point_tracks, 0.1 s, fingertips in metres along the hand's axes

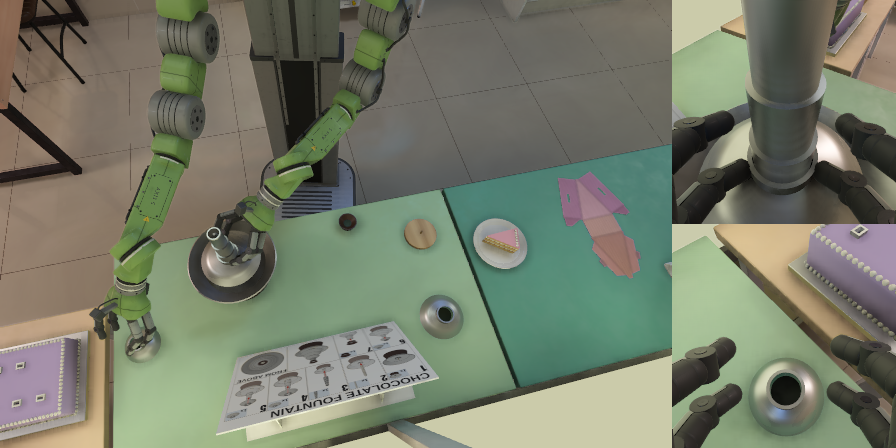R -502 268 883, -33 86 39, -89 -42 16, 63, tips 19 -40 146, 18 39 146, -18 39 147, -18 -39 147. L -260 59 907, -65 74 19, -69 -67 27, 68, tips 19 42 147, 18 -42 147, -18 -31 145, -18 29 145. Base. Camera 1820, 3 -40 -92
0: (127.8, 297.0, 0.836)
1: (136.1, 345.2, 0.876)
2: (107.9, 328.8, 0.890)
3 thumb: (0.019, -0.040, 0.146)
4 index: (0.018, 0.039, 0.146)
5 middle: (-0.018, 0.039, 0.147)
6 ring: (-0.018, -0.039, 0.147)
10: (257.6, 210.5, 0.884)
11: (216.6, 235.0, 0.919)
12: (238.6, 260.0, 0.896)
13 thumb: (0.019, 0.042, 0.147)
14 index: (0.018, -0.042, 0.147)
15 middle: (-0.018, -0.031, 0.145)
16 ring: (-0.018, 0.029, 0.145)
base: (0.000, 0.000, 0.000)

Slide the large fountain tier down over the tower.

0: (128.3, 295.8, 0.835)
1: (136.6, 344.2, 0.875)
2: (108.3, 327.7, 0.888)
3 thumb: (0.019, -0.039, 0.146)
5 middle: (-0.018, 0.038, 0.147)
10: (273.5, 197.5, 0.889)
11: (232.6, 223.4, 0.924)
12: (255.9, 247.6, 0.900)
13 thumb: (0.019, 0.043, 0.147)
15 middle: (-0.018, -0.022, 0.143)
16 ring: (-0.018, 0.022, 0.143)
